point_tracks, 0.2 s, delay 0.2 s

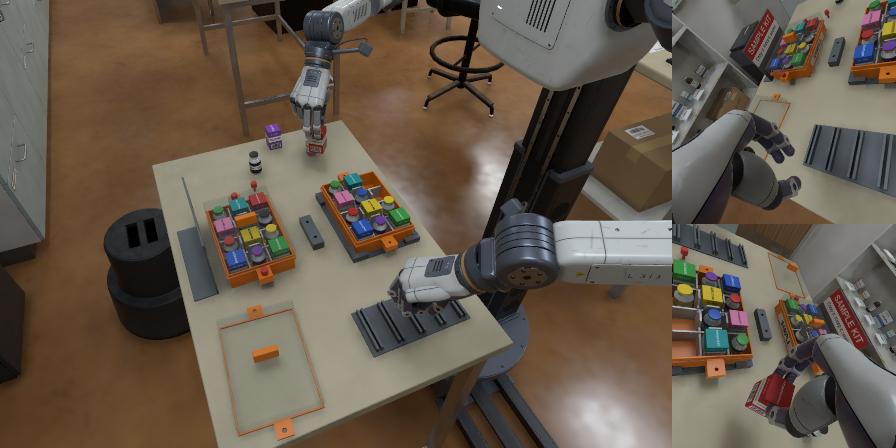R -44 -223 1065, -2 70 71, -27 68 -68, 30, tips 15 23 125, 24 68 126, 7 68 125, -10 43 56, -22 42 51. L 135 129 718, 0 69 72, 93 27 -25, 23, tips 15 -28 124, 24 -66 126, 6 -66 125, -10 -41 66, -21 -39 59. Base. Camera 761, 0 -69 -72
0: (315.4, 81.2, 0.980)
1: (319.3, 122.8, 1.082)
2: (312.9, 134.1, 1.048)
3: (0.015, 0.023, 0.125)
4: (0.024, 0.068, 0.126)
5: (0.007, 0.068, 0.125)
6: (-0.010, 0.043, 0.056)
7: (-0.022, 0.042, 0.051)
10: (431.7, 256.1, 0.631)
11: (433.2, 308.4, 0.713)
12: (406.7, 299.8, 0.724)
13: (0.015, -0.028, 0.124)
14: (0.024, -0.066, 0.126)
15: (0.006, -0.066, 0.125)
16: (-0.010, -0.041, 0.066)
17: (-0.021, -0.039, 0.059)
base: (0.000, 0.000, 0.000)

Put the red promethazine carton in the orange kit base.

0: (350.4, 92.0, 0.954)
1: (347.6, 135.8, 1.050)
2: (351.2, 144.2, 1.025)
3: (0.017, 0.039, 0.121)
4: (0.023, 0.060, 0.124)
5: (0.006, 0.061, 0.123)
6: (-0.010, 0.044, 0.055)
7: (-0.021, 0.041, 0.051)
10: (431.6, 256.2, 0.631)
11: (433.0, 308.5, 0.713)
12: (406.5, 299.9, 0.724)
15: (0.006, -0.065, 0.125)
16: (-0.010, -0.041, 0.065)
